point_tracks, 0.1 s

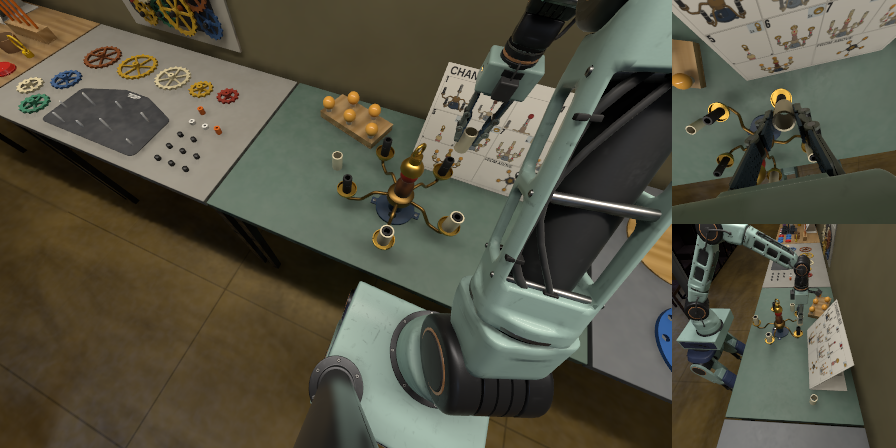R 331 -223 613, 0 44 90, 93 32 -16, 33. Base. Camera 683, 0 -44 -90
0: (497.2, 88.5, 0.505)
1: (457.7, 130.5, 0.617)
2: (479.5, 136.2, 0.609)
base: (0.000, 0.000, 0.000)

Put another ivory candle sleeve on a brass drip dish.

0: (497.8, 88.6, 0.504)
1: (459.2, 130.9, 0.616)
2: (478.7, 136.0, 0.609)
base: (0.010, 0.011, 0.000)
